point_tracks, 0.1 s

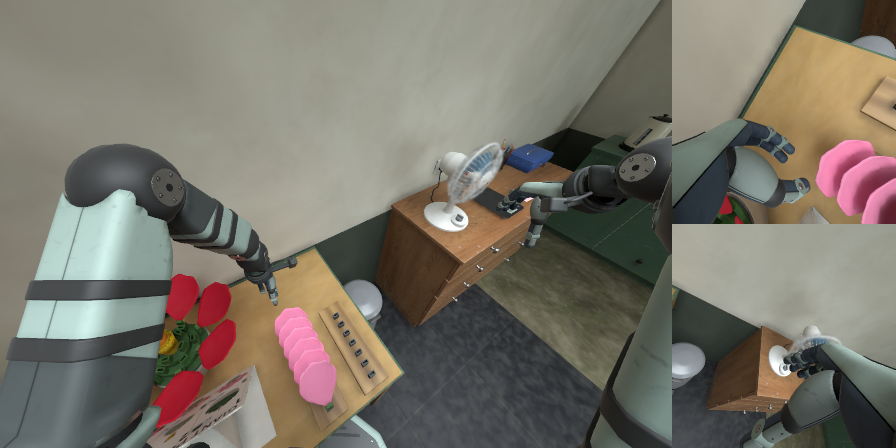R 345 -1 432, 0 71 71, 3 -71 71, 81, tips 13 -10 103, 18 89 104, 3 90 105, -11 90 102. L -180 214 650, 21 94 27, 37 18 -91, 29, tips 13 -19 105, 20 -61 105, 5 -61 105, -8 -34 55. Base. Camera 825, 0 -71 -71
0: (557.7, 167.3, 0.347)
1: (529.1, 242.3, 0.397)
2: (501.2, 205.3, 0.468)
3: (0.013, -0.010, 0.103)
4: (0.018, 0.089, 0.104)
5: (0.003, 0.090, 0.105)
6: (-0.011, 0.090, 0.102)
10: (260.7, 259.7, 0.618)
11: (274.1, 301.0, 0.627)
12: (272.1, 292.8, 0.672)
13: (0.013, -0.019, 0.105)
14: (0.020, -0.061, 0.105)
15: (0.005, -0.061, 0.105)
16: (-0.008, -0.034, 0.055)
base: (0.000, 0.000, 0.000)

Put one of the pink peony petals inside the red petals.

0: (557.8, 167.3, 0.347)
1: (529.2, 242.3, 0.396)
2: (501.3, 205.4, 0.468)
10: (265.2, 261.6, 0.626)
11: (281.7, 301.3, 0.635)
12: (278.0, 293.9, 0.681)
13: (0.013, -0.018, 0.105)
